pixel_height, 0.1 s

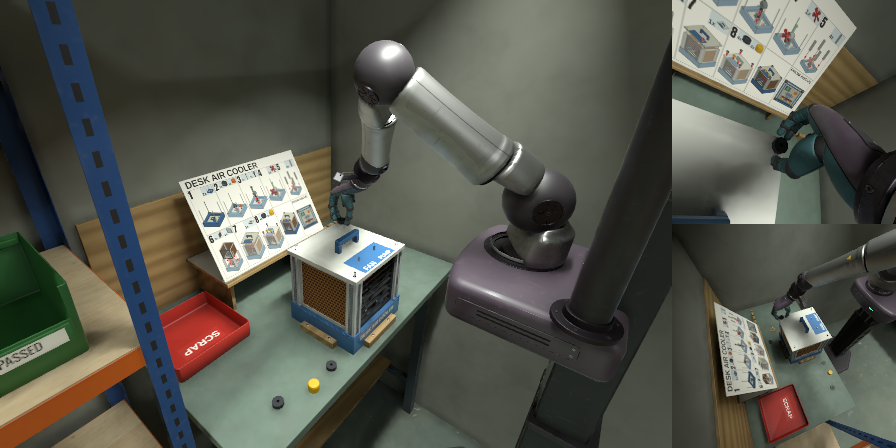R 22 480 977, 1 100 -1, -62 1 78, 33, tips 15 22 125, 24 70 126, 6 70 126, -10 41 57, -22 41 51. Base. Camera 735, 0 46 89, 100 -1 0

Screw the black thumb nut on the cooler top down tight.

R340217256500427501503t501499500i500502499m500502500r500500505l501499504 B500500500
